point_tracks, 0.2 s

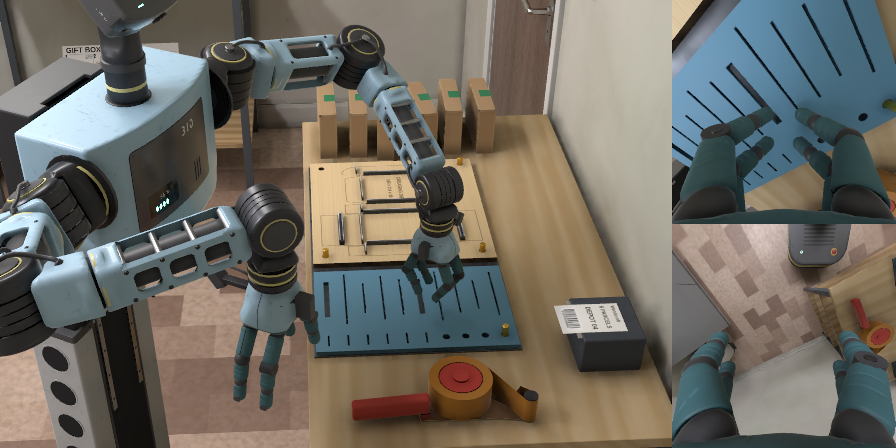R -74 176 1298, 1 82 57, 44 -52 73, 112, tips 19 -66 131, 19 66 131, -19 66 131, -19 -66 131. L 181 118 1901, 1 82 58, 81 33 -48, 21, tips 19 19 131, 19 -19 130, -19 -19 131, -19 18 131. Base. Camera 2056, -2 -82 -57
0: (272.4, 287.4, 1.230)
1: (251.5, 394.2, 1.250)
2: (300.8, 330.1, 1.347)
3: (0.019, -0.066, 0.131)
4: (0.019, 0.066, 0.131)
5: (-0.019, 0.066, 0.131)
6: (-0.019, -0.066, 0.131)
10: (434.8, 233.8, 1.832)
11: (441.1, 289.9, 1.892)
12: (422.1, 281.9, 1.911)
13: (0.019, 0.019, 0.131)
14: (0.019, -0.019, 0.130)
15: (-0.019, -0.019, 0.131)
16: (-0.019, 0.018, 0.131)
base: (0.000, 0.000, 0.000)

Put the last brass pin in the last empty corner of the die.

0: (272.2, 287.3, 1.230)
1: (251.3, 394.0, 1.250)
2: (300.6, 329.9, 1.347)
10: (467.7, 246.6, 1.798)
11: (472.9, 304.4, 1.854)
12: (455.5, 294.4, 1.879)
16: (-0.019, 0.019, 0.131)
